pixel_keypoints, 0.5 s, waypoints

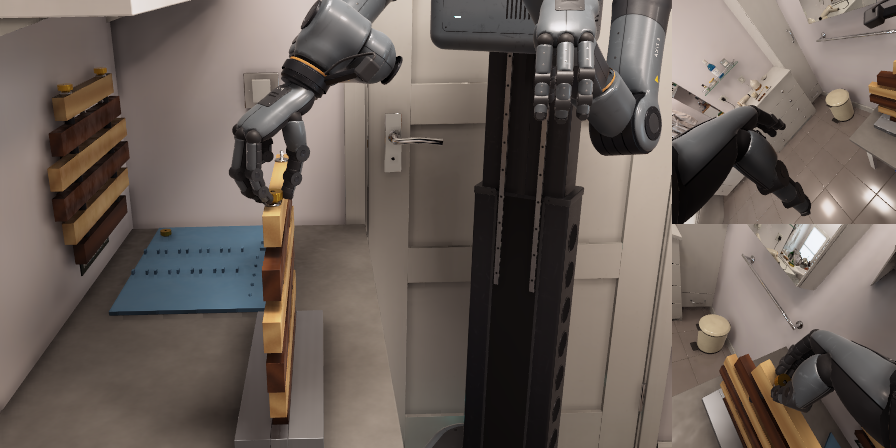R -80 -43 950, 3 94 33, -86 19 -47, 17, tips 17 29 123, 25 61 124, 6 64 125, -13 40 61. L 266 -153 917, 2 94 33, 23 -33 92, 96, tips 17 13 122, 29 -106 123, 6 -107 125, -18 -107 121. Camera 627, -2 -94 -33

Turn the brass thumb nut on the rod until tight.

R434310502447448494431448512t501511497i500495498m500490496r500501496 L718166501
